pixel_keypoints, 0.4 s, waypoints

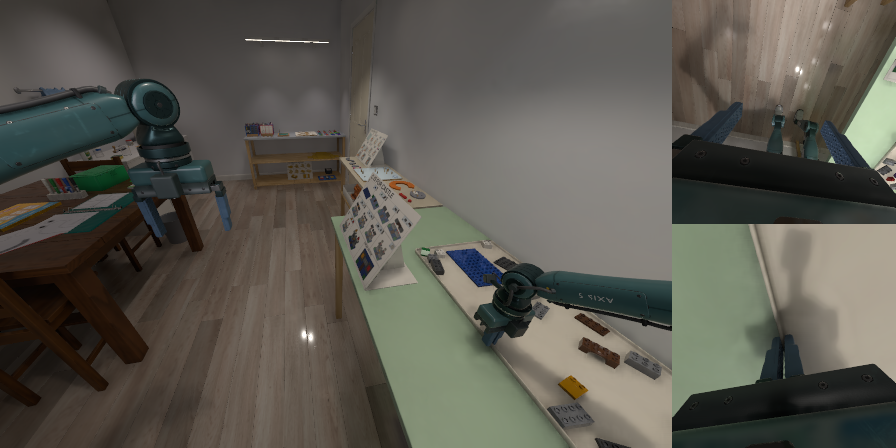R 397 298 578, 1 86 51, 98 -10 15, 5. L -274 4 433, 0 86 51, 98 -9 16, 110. Base. Camera 568, 0 -86 -51

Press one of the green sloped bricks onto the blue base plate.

R654623504635671504641668502 L334411501393497501321508501 B500501501
